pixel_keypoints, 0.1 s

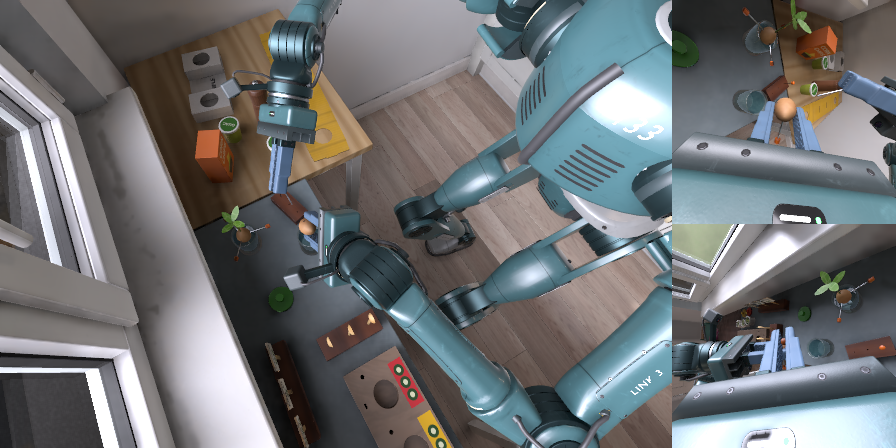R -93 -63 574, -16 96 24, -55 -29 78, 7. L -41 4 611, -46 -29 84, 3 -95 -32, 27. Base. Camera 717, -2 -38 -92

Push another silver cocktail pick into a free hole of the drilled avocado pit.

R456337501450454499445451490 L509540499475494507475510493 B500500500
